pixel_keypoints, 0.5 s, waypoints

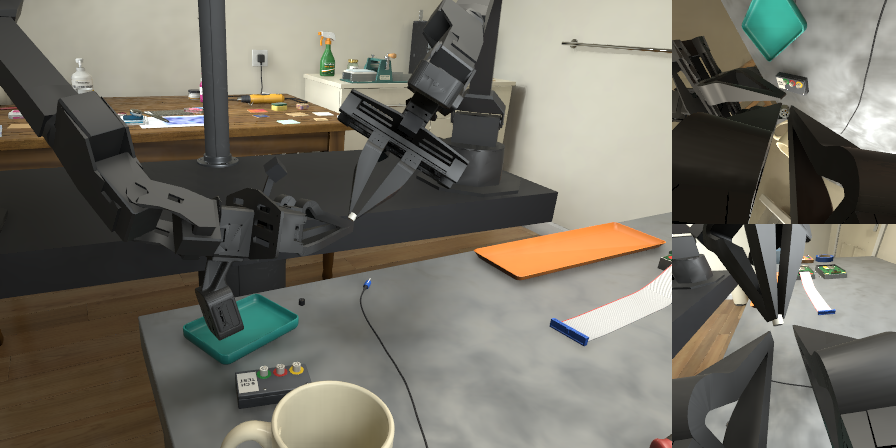R 3 4 549, 86 8 50, 49 13 -86, 17. L 25 -19 558, -53 82 -20, 84 54 -3, 7. Camera 337, 4 -93 -37

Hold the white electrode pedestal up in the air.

R394490500492501504511508496 L575347500528484500512469500
